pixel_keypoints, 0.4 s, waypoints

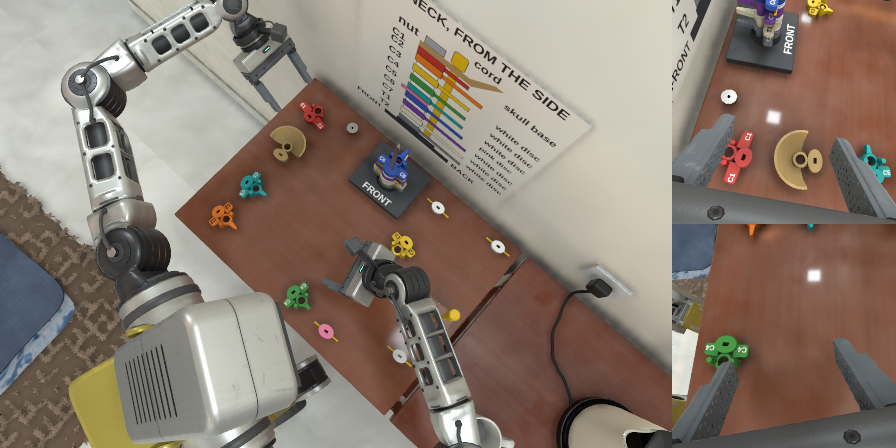R 7 81 997, -54 -11 83, 49 -85 20, 80. L -93 -275 1020, 49 62 61, -69 71 -17, 80. Base. Camera 1117, 0 -23 -97

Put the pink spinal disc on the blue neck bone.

R533589510491630500495556502 B500500500
